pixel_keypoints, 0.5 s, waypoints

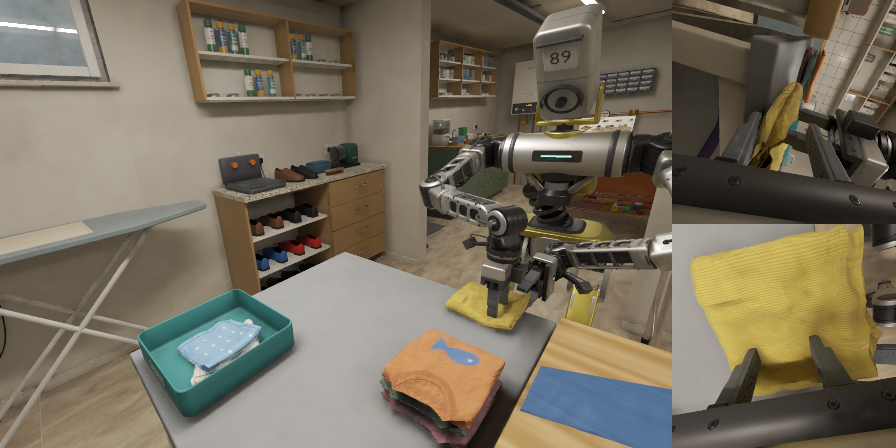R 379 191 723, 8 95 32, 71 -27 65, 56. L 450 176 743, -77 43 -46, -22 -87 -45, 51. Base. Camera 460, -7 -95 -31

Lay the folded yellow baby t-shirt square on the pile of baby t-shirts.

R664551501652633498665609504 L707569502685592504683621499 B500500500
